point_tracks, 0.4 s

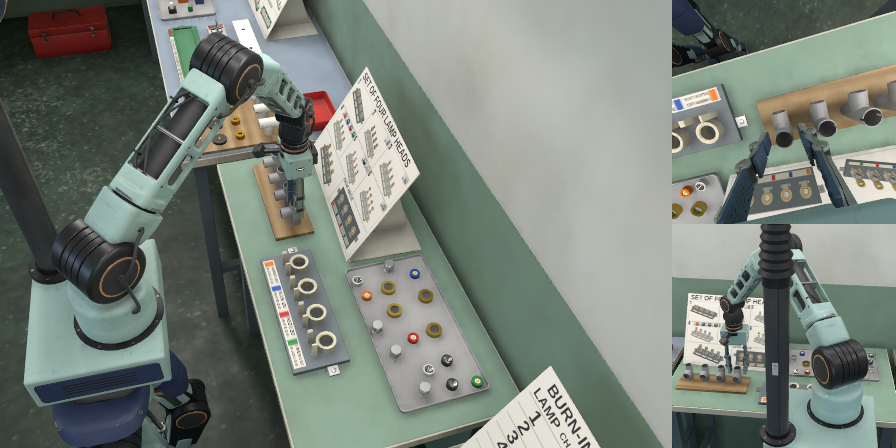R -100 -52 1552, -4 69 73, -30 -70 65, 48. Base. Camera 1182, 4 -68 -73
0: (294.0, 165.3, 1.465)
1: (298.0, 211.5, 1.530)
2: (291.0, 192.8, 1.574)
base: (0.000, 0.000, 0.000)

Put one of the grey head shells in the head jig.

0: (293.9, 165.3, 1.465)
1: (296.3, 206.9, 1.540)
2: (292.5, 197.0, 1.564)
